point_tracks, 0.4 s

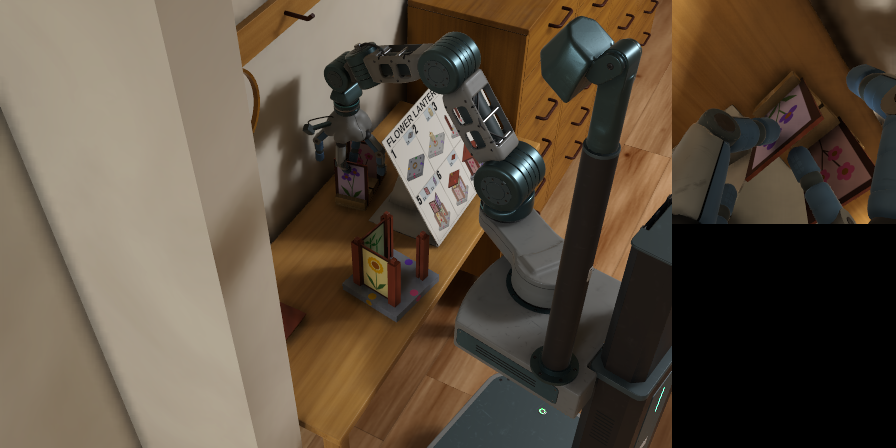R 34 -149 1998, 6 71 70, 38 -66 64, 17, tips 0 -18 158, 79 0 157, 0 18 158, -79 0 157. Base. Camera 2224, -6 -71 -70
0: (346.7, 121.8, 1.914)
1: (346.2, 166.1, 1.987)
2: (351.9, 156.6, 2.010)
3: (0.000, -0.018, 0.158)
4: (0.079, 0.000, 0.157)
5: (0.000, 0.018, 0.158)
6: (-0.079, 0.000, 0.157)
base: (0.000, 0.000, 0.000)

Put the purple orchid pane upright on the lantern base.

0: (346.8, 121.7, 1.914)
1: (347.5, 163.8, 1.992)
2: (350.6, 158.7, 2.005)
3: (0.000, -0.008, 0.157)
5: (0.000, 0.008, 0.156)
6: (-0.080, 0.000, 0.157)
